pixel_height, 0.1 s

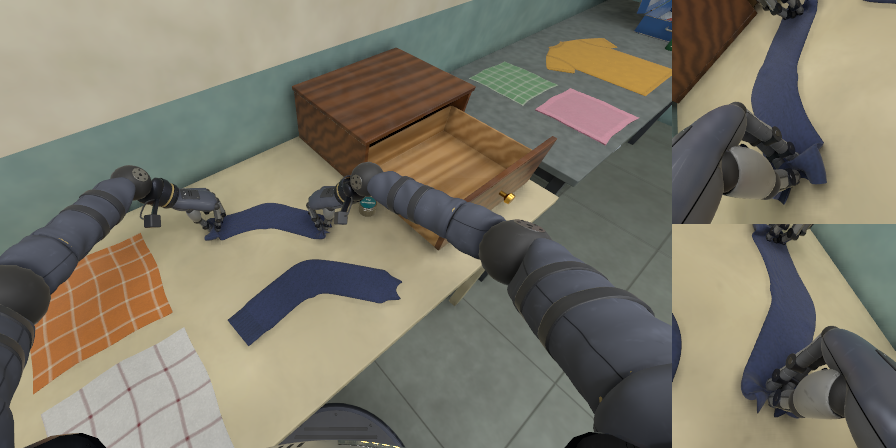R -36 643 491, -1 100 0, -92 -1 40, 0, tips 15 39 126, 25 50 126, 7 53 127, -10 40 66, -21 39 60. L -327 643 485, 0 100 0, -90 0 -44, 1, tips 14 -37 126, 24 -53 126, 6 -53 127, -10 -41 66, -22 -39 60. Base. Head 0 53. Camera 640, 0 79 61, 100 0 0

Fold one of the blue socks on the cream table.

R321223000500500500500t501509497i498495498m500494499r500500500l500500499 L213225000500500500499t501493498i499504499m500503498r500500500l501500500 B500500500
